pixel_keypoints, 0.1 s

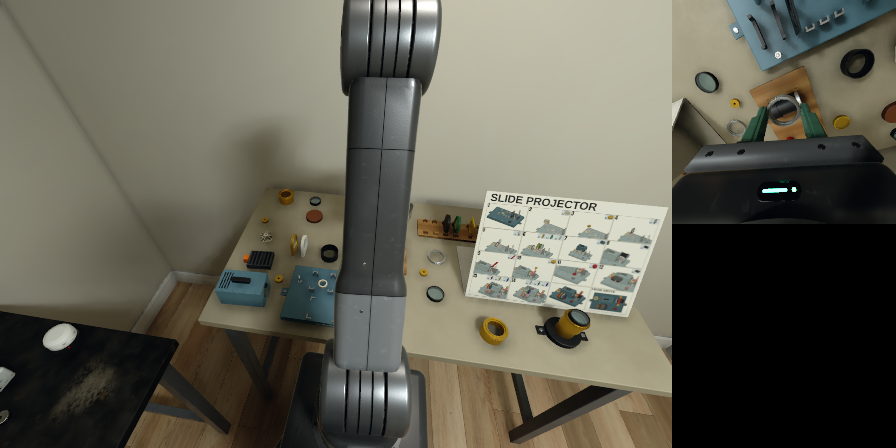R 136 31 842, 0 72 70, -89 -32 33, 46. Base. Camera 751, 0 -71 -70

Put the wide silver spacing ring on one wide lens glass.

R574475476577529480556519477 B500500500
